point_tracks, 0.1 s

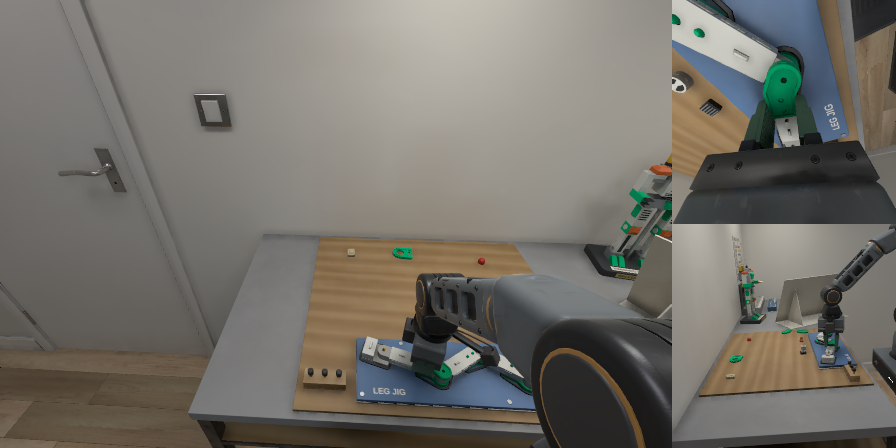R 175 271 602, 1 82 57, -35 53 -77, 28. Base. Camera 622, 0 -82 -57
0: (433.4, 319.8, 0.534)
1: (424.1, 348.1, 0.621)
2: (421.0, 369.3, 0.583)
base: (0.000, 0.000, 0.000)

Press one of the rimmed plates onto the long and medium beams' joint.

0: (433.8, 319.4, 0.533)
1: (423.4, 353.6, 0.609)
2: (422.1, 362.5, 0.593)
